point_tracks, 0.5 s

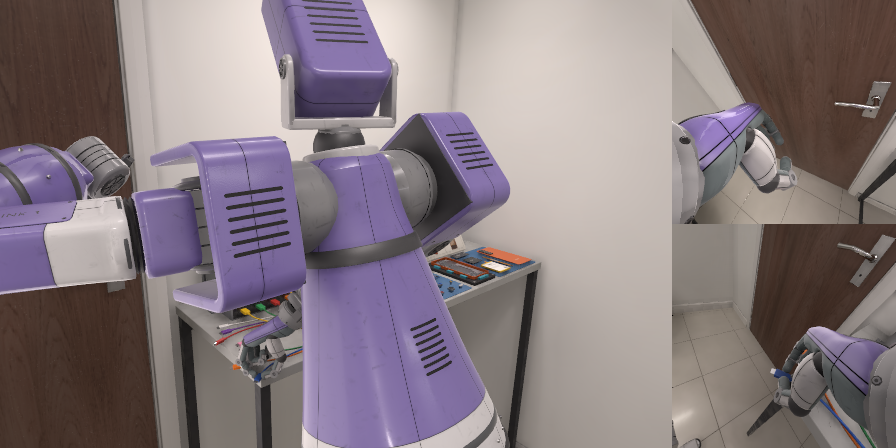R -157 319 1014, -5 100 3, -96 -6 26, 2, tips 18 35 106, 18 58 108, 7 45 65, -10 42 58. L -441 67 842, 2 81 58, 100 3 -8, 12, tips 18 -28 106, 18 -66 108, 6 -44 74, -10 -40 66. Base. Camera 1428, 1 -96 -27
0: (261.0, 320.5, 1.010)
1: (263.2, 379.4, 1.012)
2: (253.5, 377.9, 1.017)
3: (0.018, 0.035, 0.106)
4: (0.018, 0.058, 0.108)
5: (0.007, 0.045, 0.065)
6: (-0.010, 0.042, 0.058)
10: (50.1, 203.2, 0.772)
11: (84.5, 262.5, 0.841)
12: (66.5, 261.8, 0.843)
13: (0.018, -0.028, 0.106)
14: (0.018, -0.066, 0.108)
15: (0.006, -0.044, 0.074)
16: (-0.010, -0.040, 0.066)
base: (0.000, 0.000, 0.000)

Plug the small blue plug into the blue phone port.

0: (261.1, 321.0, 1.009)
1: (262.8, 379.9, 1.011)
2: (253.7, 378.6, 1.016)
3: (0.018, 0.038, 0.105)
4: (0.019, 0.053, 0.106)
5: (0.007, 0.045, 0.064)
10: (50.1, 203.2, 0.772)
11: (84.6, 262.5, 0.841)
12: (66.4, 261.8, 0.843)
13: (0.018, -0.027, 0.107)
14: (0.018, -0.066, 0.107)
